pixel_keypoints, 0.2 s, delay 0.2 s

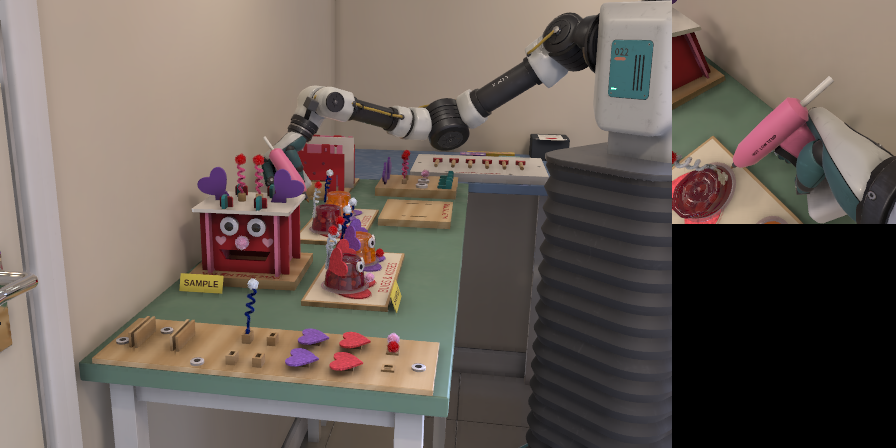R -115 -68 1601, 16 98 -7, -98 16 -8, 3, tips -25 17 111, 19 33 103, 6 35 104, -9 23 73, -20 31 78. Base. Camera 434, 0 -96 -27

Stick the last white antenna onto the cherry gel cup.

R478300450498377441485380438t500500500i500500500m500500500r500500493l503500498 B500500500
